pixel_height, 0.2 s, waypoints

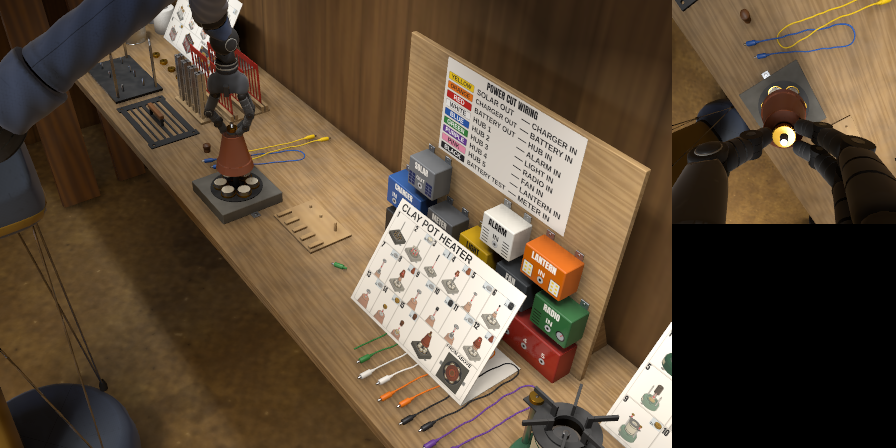R -279 1190 1900, 0 100 0, 100 0 1, 26, tips 0 -25 177, 15 23 178, -15 23 178. Base. Camera 1439, 1 63 78, 100 -1 0

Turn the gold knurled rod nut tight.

R231125249500503500496t500499500i500495500m500495500 B500500500
